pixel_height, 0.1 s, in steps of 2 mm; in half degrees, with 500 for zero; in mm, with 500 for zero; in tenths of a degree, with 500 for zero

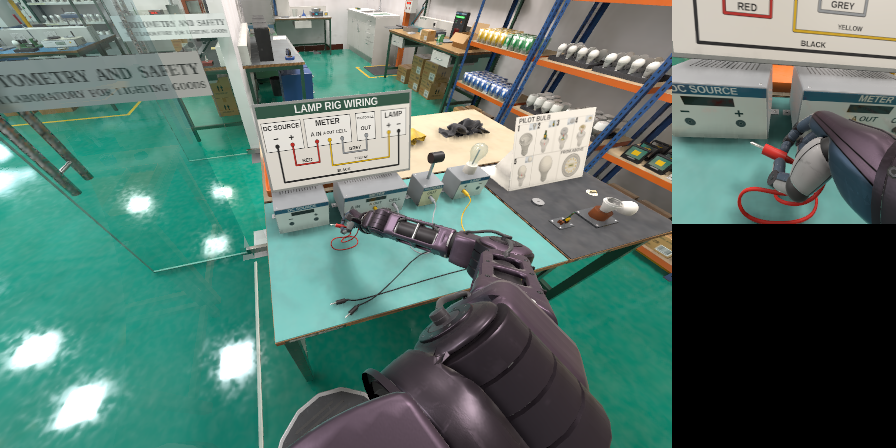R 18 573 511, -58 82 5, 9 0 100, 2, tips 17 27 90, 17 47 92, 6 37 53, -9 36 47, -18 35 43. Base. Camera 1439, 0 74 68, 100 0 0

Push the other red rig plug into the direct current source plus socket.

R340227434498502500498t501510496i501490494m500500500r500499500l500500500 B500500500
